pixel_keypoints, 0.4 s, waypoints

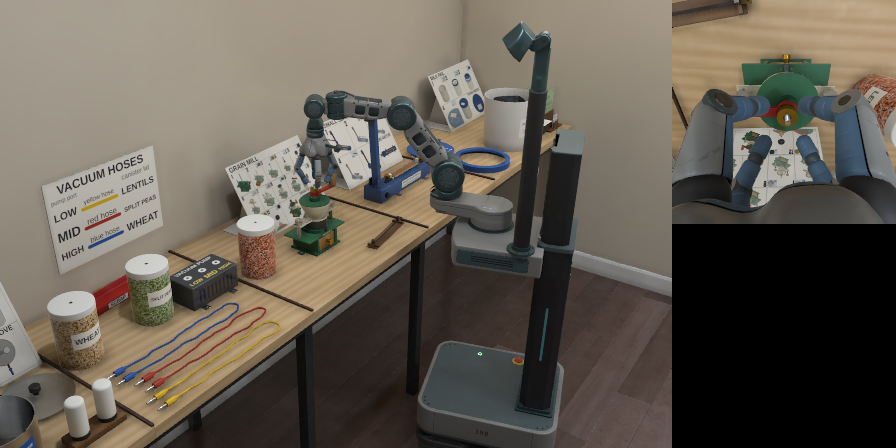R -68 -157 2589, 1 89 45, -99 7 -12, 53, tips 0 -36 158, 36 0 158, 0 36 157, -35 0 157. Base. Camera 1280, -1 -89 -45

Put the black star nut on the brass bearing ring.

R523374499534421500511423499t500500500i500500500m500500500r500500500 B500500500
